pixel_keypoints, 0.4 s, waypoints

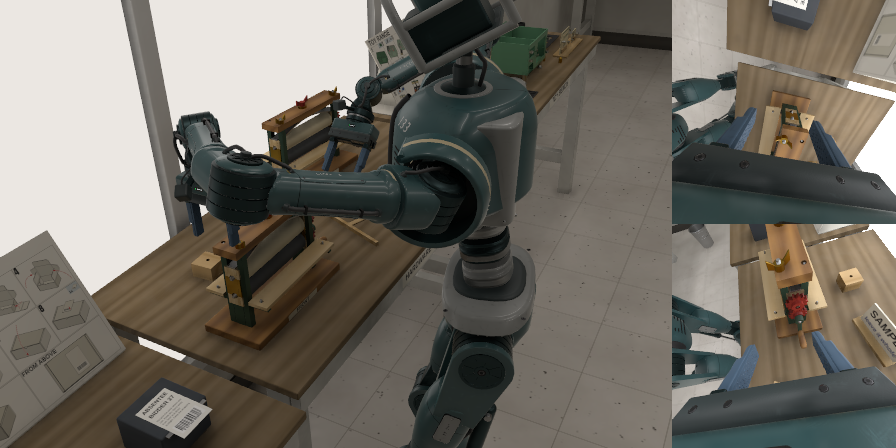R 13 -132 1705, -33 93 -14, -86 -23 46, 75. L -226 18 1319, 5 86 51, -86 -22 46, 75. Base. Camera 986, -5 -86 -51

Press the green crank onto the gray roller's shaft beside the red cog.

done
